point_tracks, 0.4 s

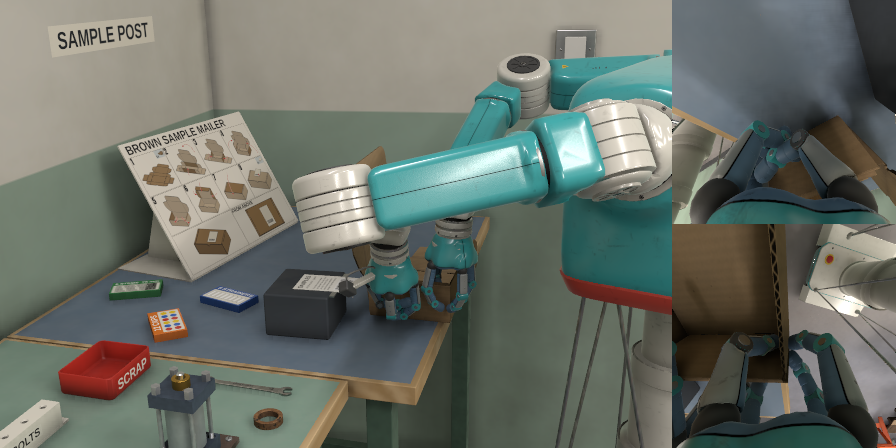R 187 135 1288, -3 95 31, 39 30 -87, 11, tips 0 -14 121, 13 0 121, 0 11 119, -13 0 120. L 96 159 1273, 9 86 50, -98 0 18, 0, tips 0 -25 79, -14 0 93, 0 1 108, -101 0 104. Base. Camera 554, -4 -95 -30
0: (451.8, 236.1, 1.250)
1: (441.6, 300.1, 1.301)
2: (451.3, 307.4, 1.274)
3: (0.000, -0.014, 0.121)
4: (0.013, 0.000, 0.121)
5: (0.000, 0.011, 0.119)
6: (-0.013, 0.000, 0.120)
10: (389.1, 258.6, 1.212)
11: (387.1, 319.1, 1.274)
12: (399.1, 319.4, 1.271)
13: (0.000, -0.025, 0.079)
14: (-0.014, 0.000, 0.093)
15: (0.000, 0.001, 0.108)
16: (-0.101, 0.000, 0.104)
base: (0.000, 0.000, 0.000)

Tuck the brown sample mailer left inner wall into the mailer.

0: (451.5, 235.7, 1.250)
1: (442.7, 301.0, 1.297)
2: (448.8, 305.7, 1.279)
3: (0.000, -0.007, 0.118)
4: (0.011, -0.001, 0.120)
5: (-0.002, 0.008, 0.118)
6: (-0.006, -0.001, 0.117)
10: (387.9, 243.4, 1.192)
11: (384.5, 306.6, 1.252)
12: (396.8, 306.8, 1.249)
13: (0.000, -0.023, 0.085)
14: (-0.018, 0.000, 0.084)
15: (0.000, 0.012, 0.096)
16: (-0.100, 0.000, 0.104)
